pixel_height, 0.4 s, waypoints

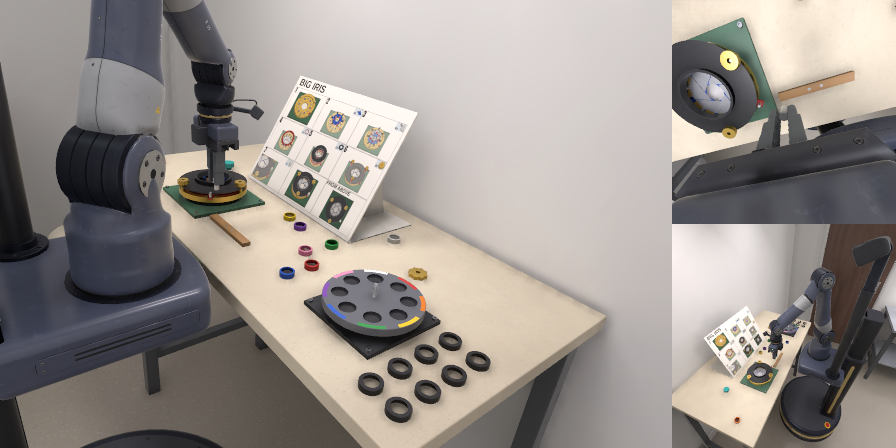R -216 370 955, 1 100 0, 62 -1 -78, 13. Base. Camera 468, 4 43 90, 100 -9 0

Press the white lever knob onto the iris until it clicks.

R210173091501470501487 B500500500
